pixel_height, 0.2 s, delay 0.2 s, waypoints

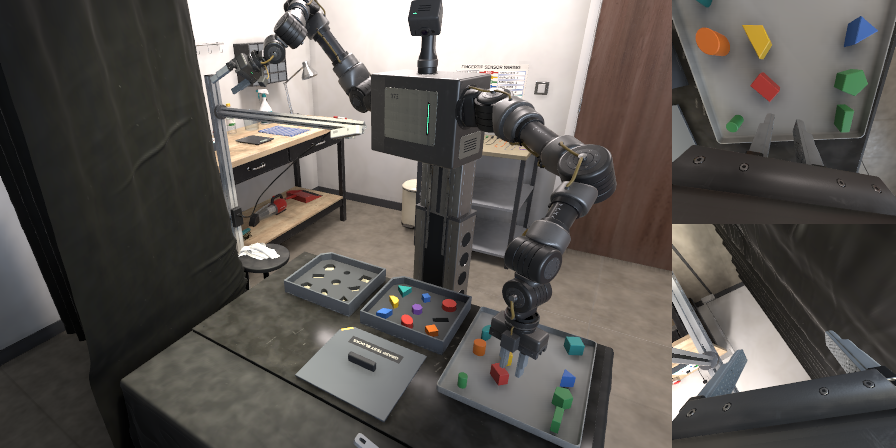R -380 158 1455, -86 50 7, -31 -41 -86, 110. L 377 721 717, -1 100 0, 63 1 -77, 28. Base. Camera 815, -2 43 90, 100 4 0

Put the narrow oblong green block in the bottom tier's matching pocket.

R224084656 L555393084499472499500 B500500500
